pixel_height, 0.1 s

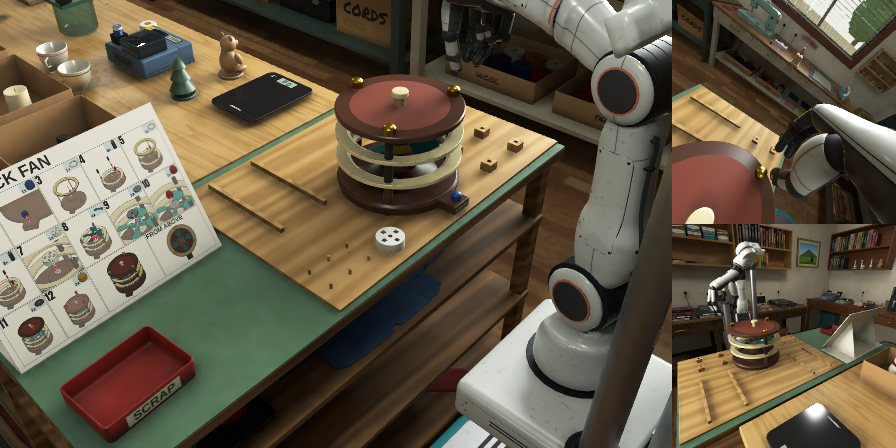R 234 614 1282, -1 100 1, 70 0 71, 29, tips 22 42 176, 34 92 178, 9 92 178, -14 57 93, -30 56 85. Base. Camera 883, -2 62 78, 100 3 0

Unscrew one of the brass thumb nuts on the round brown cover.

R464063259499504499504t499497500i500501500m500501500r500500500l500500500 B500500500
